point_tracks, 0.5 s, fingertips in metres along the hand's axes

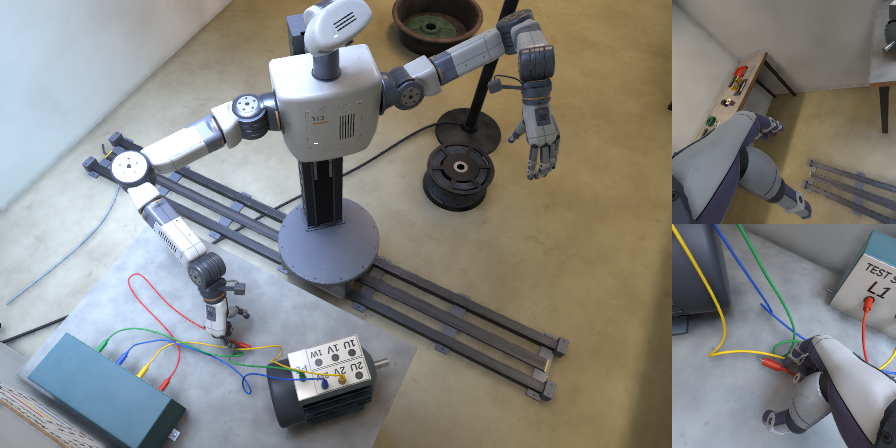R -264 293 1299, 41 43 81, -34 89 -30, 47, tips 15 4 123, 15 89 125, 6 43 74, -10 41 66, -22 39 60. L 457 -165 1162, 1 53 85, -25 -82 51, 96, tips 15 12 123, 21 -106 124, 4 -106 125, -13 -107 122, -28 -104 102. Base. Camera 1289, -1 -53 -85
0: (211.6, 318.2, 1.202)
1: (243.6, 318.1, 1.309)
2: (233.9, 341.6, 1.289)
3 thumb: (0.015, 0.004, 0.123)
4 index: (0.015, 0.089, 0.125)
5 middle: (0.006, 0.043, 0.074)
6 ring: (-0.010, 0.041, 0.066)
7 little: (-0.022, 0.039, 0.060)
10: (539.0, 120.9, 1.060)
11: (511.0, 138.4, 1.192)
12: (532.4, 173.9, 1.132)
13 thumb: (0.015, 0.012, 0.123)
14 index: (0.021, -0.106, 0.124)
15 middle: (0.004, -0.106, 0.125)
16 ring: (-0.013, -0.107, 0.122)
17 little: (-0.028, -0.104, 0.102)
base: (0.000, 0.000, 0.000)

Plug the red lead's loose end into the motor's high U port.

0: (217.8, 309.9, 1.226)
1: (248.8, 310.6, 1.333)
2: (239.2, 333.7, 1.312)
6 ring: (-0.010, 0.041, 0.065)
7 little: (-0.021, 0.039, 0.060)
10: (539.0, 120.7, 1.060)
11: (511.0, 138.3, 1.192)
12: (532.3, 173.7, 1.132)
